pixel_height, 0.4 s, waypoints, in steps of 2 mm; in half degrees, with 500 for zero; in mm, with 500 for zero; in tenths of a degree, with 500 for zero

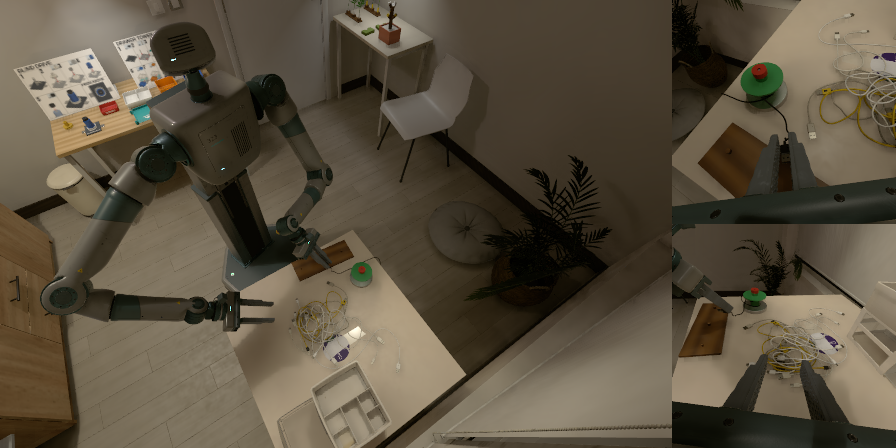R -266 1151 382, 84 53 15, 17 0 -99, 50. L -61 1218 613, 57 79 -25, -41 1 -91, 14. Base. Camera 1290, -2 83 56, 100 2 0

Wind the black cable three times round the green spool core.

R269311069500500500500 L341286039498474499486 B500500500
